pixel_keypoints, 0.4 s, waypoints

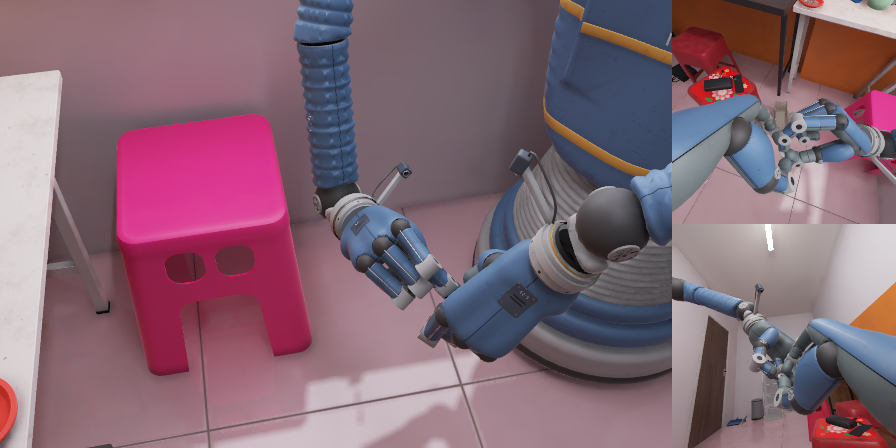R 176 108 1074, 69 68 -26, -25 -11 -96, 0, tips 30 56 176, 33 90 179, 11 71 107, -19 67 95. L 182 107 1084, -6 6 100, 66 -75 9, 19, tips 29 -44 176, 31 -106 178, 11 -71 119, -18 -65 107. Camera 1573, -1 -65 -76

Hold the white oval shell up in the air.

R560525500618608502617607498t501503499i500497499m500500500r500500500 L641610500626594500614618500t500495500i501507500m500500500r500500501
